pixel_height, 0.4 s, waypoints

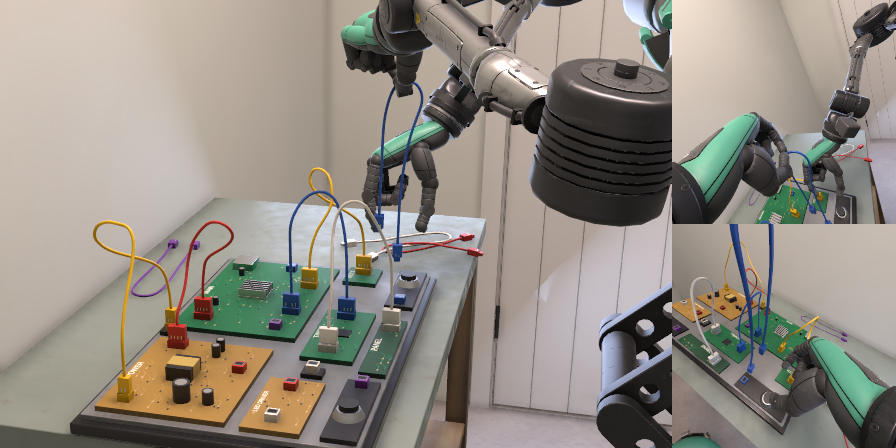R 82 405 1199, 0 93 -38, -100 0 0, 26, tips 15 18 125, 15 75 125, 6 44 74, -10 40 66, -22 39 59. L 70 219 1146, 7 86 51, 36 46 -81, 0, tips 17 -40 107, 19 -52 108, 7 -44 65, -10 -42 59, -22 -40 53. Base. Camera 514, 0 32 95, 100 0 0

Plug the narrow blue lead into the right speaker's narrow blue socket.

R393244096503501503491t500506500i500492500m500500500r500500500l500500500 L394085295t501496497i501503498m500500500r500500500l500500500 B500500500
